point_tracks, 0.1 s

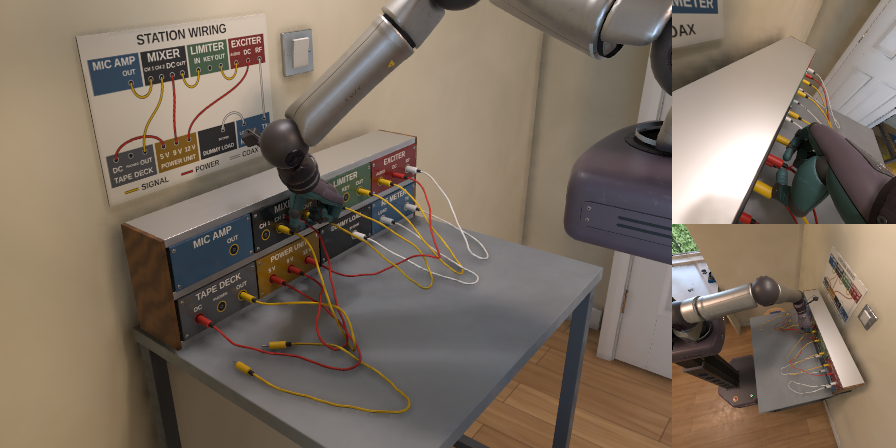R -55 9 1126, -18 84 52, 65 -29 70, 5, tips 18 32 107, 18 60 107, 6 44 72, -10 40 65, -22 39 57. Base. Camera 594, -3 -91 -41
0: (316.4, 171.2, 1.064)
1: (301.0, 230.0, 1.117)
2: (310.1, 226.0, 1.135)
3: (0.018, 0.032, 0.107)
4: (0.018, 0.060, 0.107)
5: (0.006, 0.044, 0.072)
6: (-0.010, 0.040, 0.065)
7: (-0.022, 0.039, 0.057)
base: (0.000, 0.000, 0.000)

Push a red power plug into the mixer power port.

0: (317.5, 170.7, 1.063)
1: (301.3, 230.0, 1.115)
2: (311.9, 225.4, 1.135)
3: (0.018, 0.031, 0.107)
4: (0.017, 0.066, 0.108)
5: (0.006, 0.043, 0.073)
6: (-0.010, 0.040, 0.066)
7: (-0.021, 0.040, 0.059)
